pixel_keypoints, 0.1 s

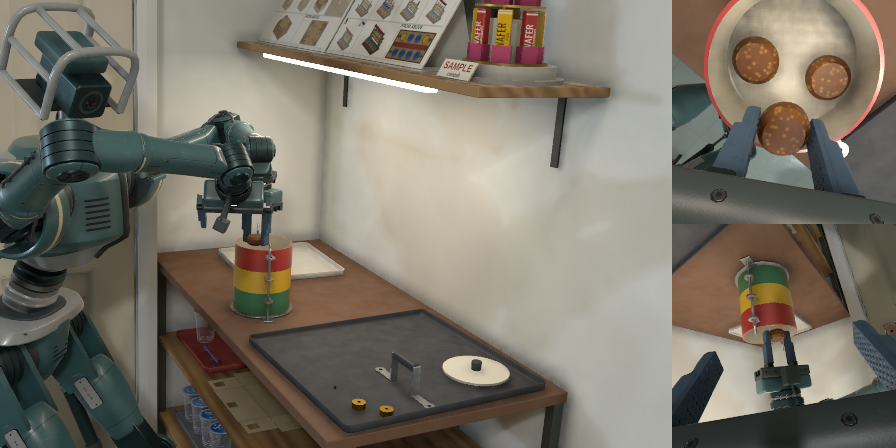R -201 -4 1677, -9 49 87, -100 -3 -9, 110. L -186 33 1961, -6 96 26, 86 18 -48, 40. Base. Camera 725, 5 -97 -26

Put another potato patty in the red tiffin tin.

R398449500 L420468506428545506410539504 B500500500
